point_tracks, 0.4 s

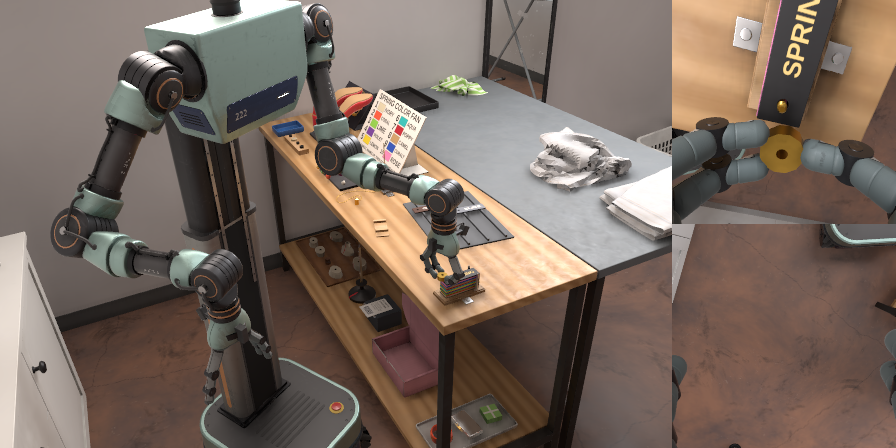R -192 289 1160, 7 85 52, 60 -45 66, 126, tips 0 -75 146, 12 74 147, -12 74 147. L 268 138 1497, 7 85 52, 56 39 -73, 17, tips 0 18 129, 12 -17 130, -12 -16 131. Base. Camera 976, -7 -85 -51
0: (226.6, 324.0, 1.098)
1: (208.8, 395.1, 1.112)
2: (262.3, 349.2, 1.208)
3: (0.000, -0.075, 0.146)
4: (0.012, 0.074, 0.147)
5: (-0.012, 0.074, 0.147)
10: (442.5, 237.9, 1.435)
11: (446.7, 281.5, 1.483)
12: (436.4, 274.6, 1.510)
13: (0.000, 0.018, 0.129)
14: (0.012, -0.017, 0.130)
15: (-0.012, -0.016, 0.131)
base: (0.000, 0.000, 0.000)

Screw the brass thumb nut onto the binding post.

0: (227.1, 324.2, 1.098)
1: (209.1, 395.3, 1.112)
2: (262.6, 349.3, 1.208)
10: (443.1, 237.9, 1.436)
11: (445.3, 280.1, 1.489)
12: (439.0, 275.9, 1.506)
13: (0.000, 0.012, 0.126)
14: (0.012, -0.010, 0.127)
15: (-0.012, -0.011, 0.128)
